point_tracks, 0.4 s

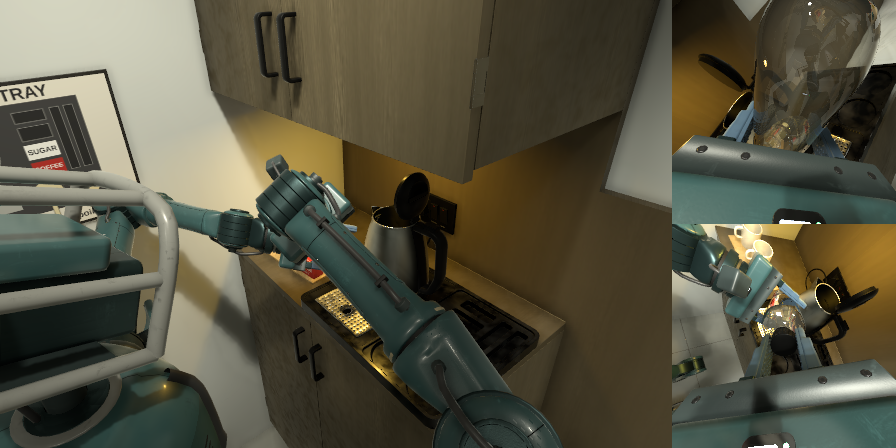R -15 20 666, 17 20 96, 72 -70 2, 32. L 21 47 790, 97 18 14, -16 97 -16, 67. Base. Camera 629, -5 -87 -49
0: (308.0, 219.6, 0.550)
1: (313.7, 246.7, 0.665)
2: (337.0, 224.0, 0.666)
10: (283.2, 236.5, 0.774)
11: (342.4, 270.4, 0.783)
12: (349.5, 225.4, 0.797)
base: (0.000, 0.000, 0.000)

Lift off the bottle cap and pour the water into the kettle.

0: (309.2, 218.5, 0.549)
1: (323.0, 246.7, 0.662)
2: (328.6, 222.6, 0.668)
10: (282.8, 236.4, 0.773)
11: (342.4, 268.7, 0.783)
12: (349.0, 226.6, 0.795)
